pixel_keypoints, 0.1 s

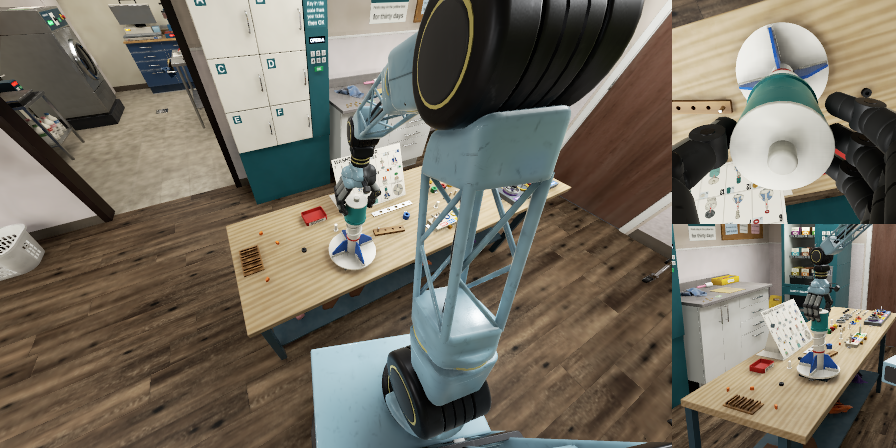R 75 -75 838, -1 68 73, -99 10 -10, 78, tips 0 -53 176, 30 44 178, 0 48 178, -30 44 178. Base. Camera 876, 0 -68 -74

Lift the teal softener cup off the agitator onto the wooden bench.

R521429500532467500505471499t500498500i500495500m500499500r500495500 B500500500
